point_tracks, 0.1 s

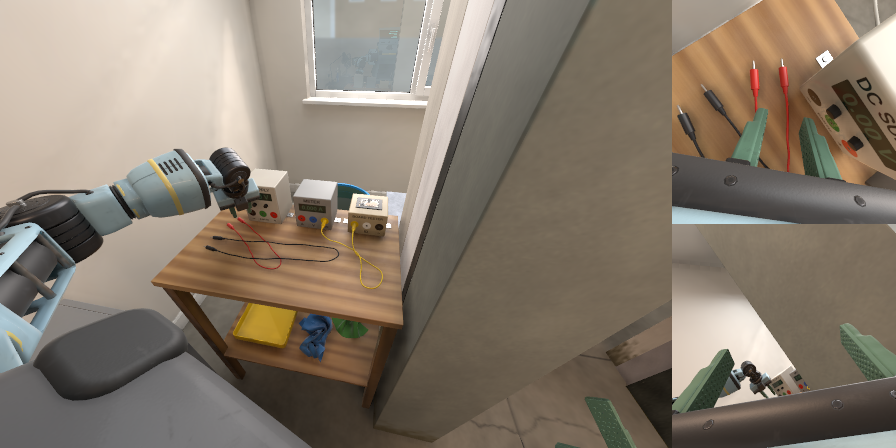R 254 208 222, -17 -91 38, 83 8 55, 110. L -301 -41 714, -24 45 86, 84 -35 41, 34. Base. Head 28 39. Camera 503, 0 -78 -63
0: (682.2, 625.9, 0.177)
1: (575.5, 467.9, 0.186)
2: (602.5, 408.4, 0.258)
10: (234.8, 188.3, 0.610)
11: (249.0, 207.5, 0.725)
12: (231.7, 213.0, 0.703)
base: (0.000, 0.000, 0.000)
head: (0.487, 0.682)

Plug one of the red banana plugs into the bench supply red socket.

0: (681.2, 624.7, 0.177)
1: (574.8, 467.0, 0.187)
2: (602.0, 408.0, 0.258)
10: (224.8, 192.3, 0.627)
11: (238.3, 210.2, 0.741)
12: (221.3, 216.1, 0.716)
